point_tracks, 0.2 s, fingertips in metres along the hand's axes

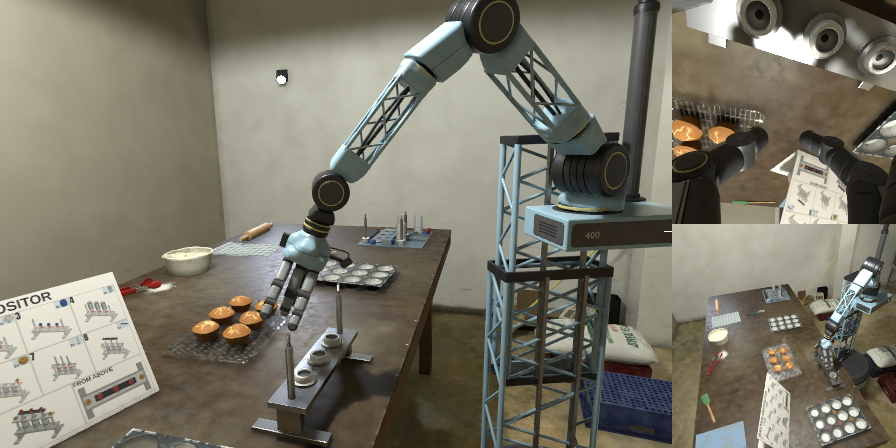R -108 180 1004, -35 92 20, -8 18 -98, 33, tips 0 -29 176, 30 123 159, 0 27 178, -30 125 157. Base. Camera 566, -3 -98 -20
0: (305.2, 254.3, 0.980)
1: (290.0, 297.3, 1.030)
2: (285.7, 305.5, 0.978)
3 thumb: (0.000, -0.029, 0.176)
4 index: (0.030, 0.123, 0.159)
5 middle: (0.000, 0.027, 0.178)
6 ring: (-0.030, 0.125, 0.157)
base: (0.000, 0.000, 0.000)

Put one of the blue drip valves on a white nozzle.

0: (305.2, 254.2, 0.980)
1: (290.0, 297.1, 1.030)
2: (285.6, 305.4, 0.978)
3 thumb: (0.000, -0.030, 0.176)
4 index: (0.030, 0.125, 0.156)
base: (-0.011, 0.000, -0.014)
